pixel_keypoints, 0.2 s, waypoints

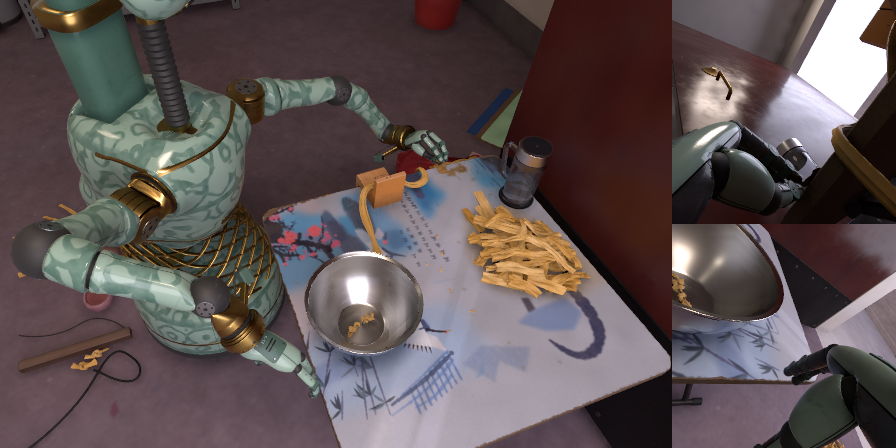R -78 234 755, -1 65 76, 90 33 -27, 81, tips 13 -10 103, 18 89 104, 3 90 105. L 252 -154 1166, 61 74 -29, -18 47 86, 0, tips 13 -35 104, 17 -45 106, 3 -44 104. Camera 789, 1 -65 -76

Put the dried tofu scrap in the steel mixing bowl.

R444669499t500500500 L572347492602402492605395492t501490496i499509497m500502500
